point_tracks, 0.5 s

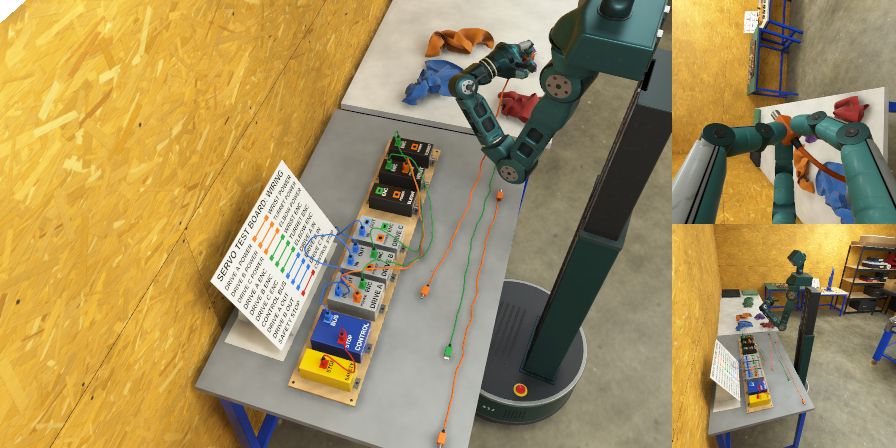R 537 -471 1759, 74 -27 61, -37 59 72, 9, tips 0 -6 146, 14 8 150, -14 8 150. Base. Camera 1556, -5 -62 -78
0: (501.3, 60.1, 1.685)
1: (529.2, 51.3, 1.748)
2: (523.1, 59.3, 1.769)
3: (0.000, -0.006, 0.146)
4: (0.014, 0.008, 0.150)
5: (-0.014, 0.008, 0.150)
base: (0.000, 0.000, 0.000)

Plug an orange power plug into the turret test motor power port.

0: (481.2, 67.7, 1.687)
1: (496.6, 67.8, 1.786)
2: (490.1, 80.0, 1.797)
3: (0.000, -0.001, 0.144)
4: (-0.024, -0.007, 0.117)
5: (0.025, -0.007, 0.118)
